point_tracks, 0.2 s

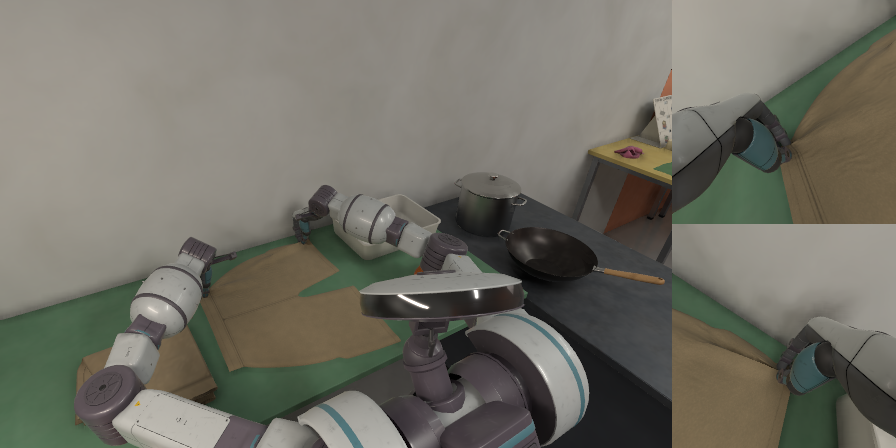R -125 59 1674, -2 84 53, -52 -47 71, 0, tips 24 54 151, 30 72 154, 6 64 152. L -428 217 1413, -2 85 52, 52 46 -73, 0, tips 22 -50 152, 29 -72 154, 6 -69 154. Base. Camera 962, 3 -85 -53
0: (301.9, 211.7, 1.610)
1: (303.7, 239.8, 1.667)
2: (301.3, 237.2, 1.682)
3: (0.024, 0.054, 0.151)
4: (0.030, 0.072, 0.154)
5: (0.006, 0.064, 0.152)
10: (197.2, 260.1, 1.350)
11: (203.6, 291.8, 1.405)
12: (201.7, 288.2, 1.420)
13: (0.022, -0.050, 0.152)
14: (0.029, -0.072, 0.154)
15: (0.006, -0.069, 0.154)
base: (0.000, 0.000, 0.000)

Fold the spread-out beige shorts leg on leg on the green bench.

0: (302.8, 208.6, 1.595)
1: (304.6, 237.1, 1.652)
2: (302.2, 234.6, 1.667)
3: (0.025, 0.077, 0.140)
4: (0.029, 0.050, 0.145)
5: (0.007, 0.058, 0.149)
10: (197.1, 258.2, 1.341)
11: (203.5, 290.2, 1.397)
12: (201.6, 286.7, 1.411)
13: (0.025, -0.077, 0.139)
14: (0.029, -0.051, 0.146)
15: (0.006, -0.061, 0.150)
